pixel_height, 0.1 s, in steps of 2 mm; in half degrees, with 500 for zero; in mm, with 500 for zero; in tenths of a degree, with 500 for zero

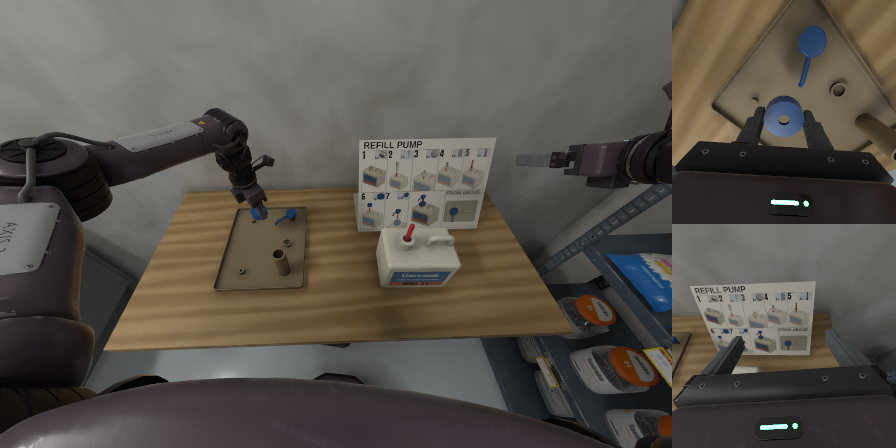R 419 269 380, -10 57 81, 99 0 12, 110. L -248 550 494, 3 100 3, 66 0 -75, 50. Base. Camera 1512, 0 78 62, 100 0 0

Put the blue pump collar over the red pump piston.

R551157621 L272206491501500498490 B500500500
